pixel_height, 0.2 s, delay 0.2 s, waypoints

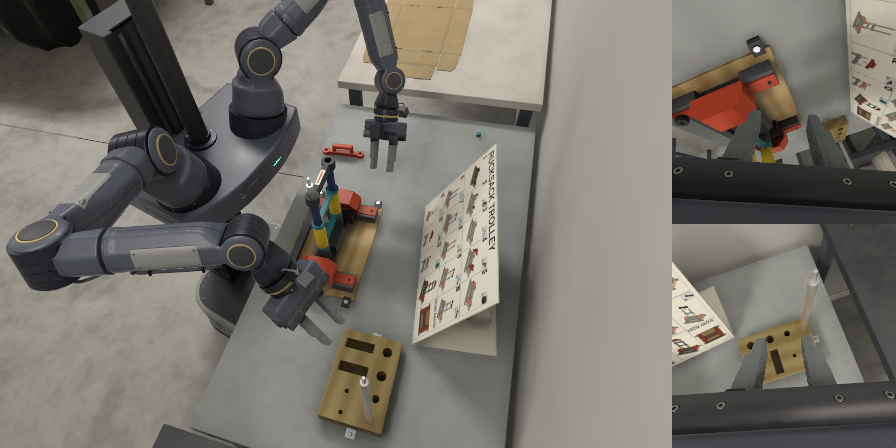R -83 757 336, 50 81 -30, -53 1 -85, 34. L 35 940 884, -14 79 -60, 75 -31 -58, 46. Base. Camera 1095, -8 80 59, 100 10 0

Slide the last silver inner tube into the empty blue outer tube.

R348368321500502502500 L381165155500500501500 B501501499
